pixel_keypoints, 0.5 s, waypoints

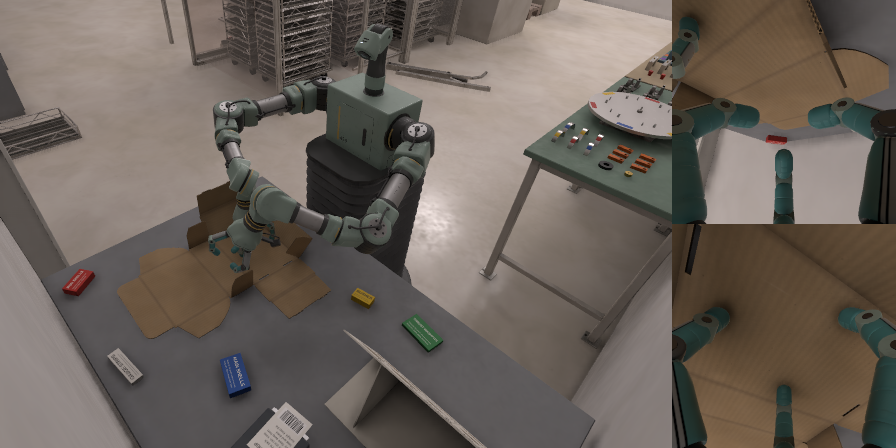R -274 51 1360, -5 75 66, 68 51 -53, 110, tips 0 -63 146, 54 31 146, -55 32 147. L -304 94 1167, -59 63 51, 51 78 -36, 48, tips 0 32 132, 28 -16 133, -27 -16 133. Base. Camera 976, 5 -74 -67

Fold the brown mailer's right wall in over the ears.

R413485509404510510429543508t500499500i506501501m504500501 L407544530387598514378567517t500500500i500500500m500500500 B500500500
